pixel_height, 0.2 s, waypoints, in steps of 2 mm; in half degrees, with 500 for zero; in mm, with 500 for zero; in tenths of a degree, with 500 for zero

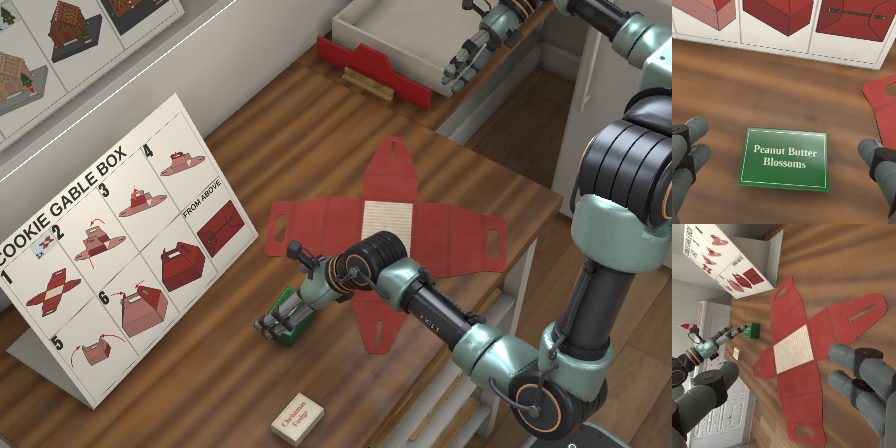R 203 1214 1372, -68 50 -54, 16 81 56, 69, tips 0 -44 146, 12 42 146, -12 42 146. L -80 1324 971, -57 77 29, 46 0 89, 116, tips 0 67 145, 12 -66 146, -12 -66 147. Base. Camera 2280, 0 76 65, 100 0 0

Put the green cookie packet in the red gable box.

R452074533500500500501t500500500i500500500m500500500 L287301471500500500491t500495500i500505500m500504500 B500500500
